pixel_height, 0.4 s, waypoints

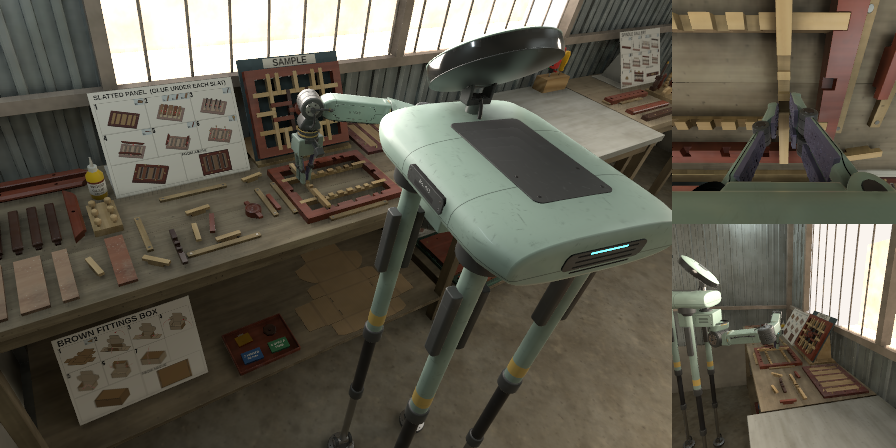R -12 815 1231, 0 100 0, -85 0 -52, 13. Base. Camera 861, 7 63 77, 99 -11 0

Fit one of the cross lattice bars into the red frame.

R304177037500500500487 B500500500
